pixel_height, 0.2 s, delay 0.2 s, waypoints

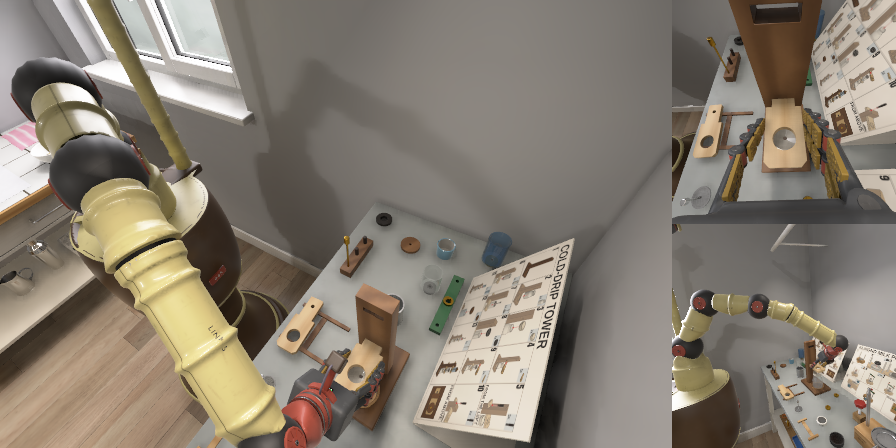R -10 669 238, 38 70 60, 84 0 -54, 59. Base. Camera 838, -6 74 68, 100 8 0

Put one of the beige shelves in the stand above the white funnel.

R360363169499500500491 B500500500
